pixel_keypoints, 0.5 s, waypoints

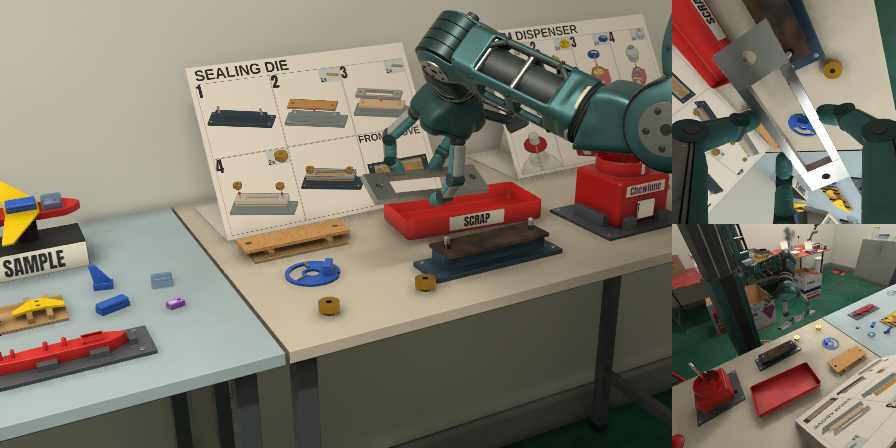R 120 -70 1128, -23 70 67, -60 44 -67, 58, tips 0 -34 151, 38 22 153, -29 17 151. Base. Camera 517, -4 -93 -37

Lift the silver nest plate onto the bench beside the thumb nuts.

R552410522558517495534542500t500508498i478488493m512493496
